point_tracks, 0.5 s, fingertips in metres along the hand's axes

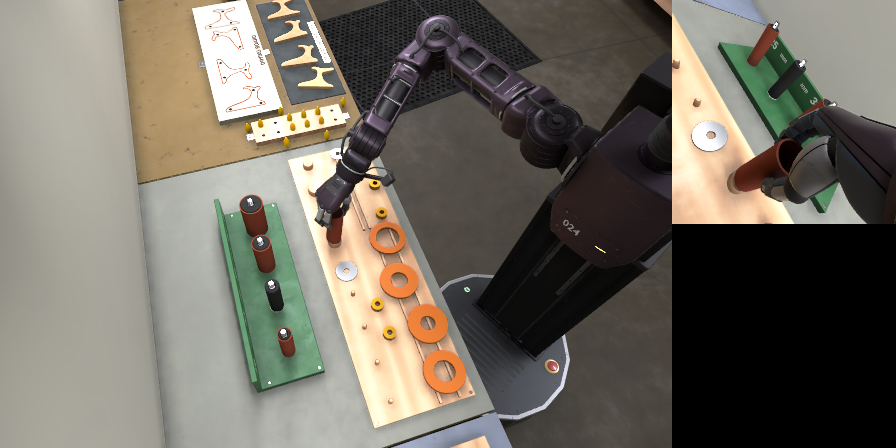R -2 -14 1083, -1 53 85, -76 55 -35, 34, tips 13 16 105, 20 62 106, 5 62 105, -8 34 54, -18 33 49. Base. Camera 1028, 1 -52 -85
0: (334.4, 185.8, 0.981)
1: (343.0, 210.5, 1.092)
2: (325.2, 223.4, 1.073)
3 thumb: (0.013, 0.016, 0.105)
4 index: (0.020, 0.062, 0.106)
5 middle: (0.005, 0.062, 0.105)
6 ring: (-0.008, 0.034, 0.054)
7 little: (-0.018, 0.033, 0.049)
base: (0.000, 0.000, 0.000)

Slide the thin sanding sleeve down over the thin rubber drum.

0: (329.8, 184.2, 0.955)
1: (338.4, 210.2, 1.066)
2: (321.5, 222.3, 1.049)
3 thumb: (0.013, 0.019, 0.105)
4 index: (0.020, 0.060, 0.106)
5 middle: (0.005, 0.061, 0.105)
6 ring: (-0.008, 0.035, 0.053)
7 little: (-0.017, 0.033, 0.049)
